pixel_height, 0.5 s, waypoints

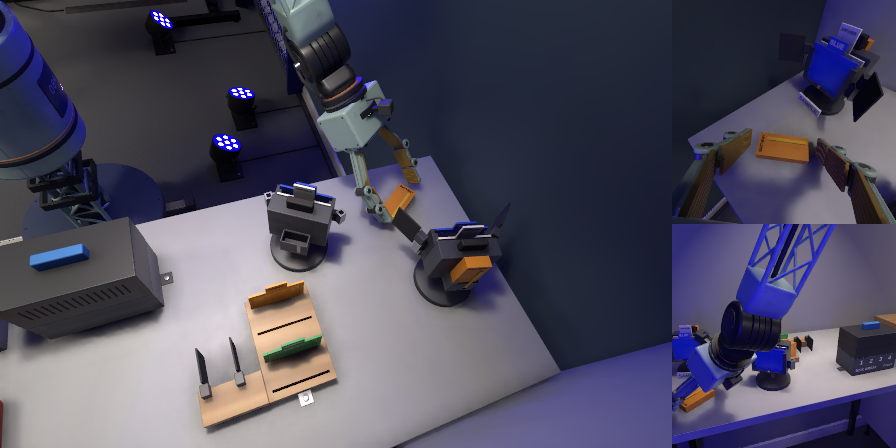R 204 676 476, 57 73 -39, -56 0 -83, 121. Camera 714, 8 86 50, 100 -10 0

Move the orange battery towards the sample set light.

R397197030500500499460
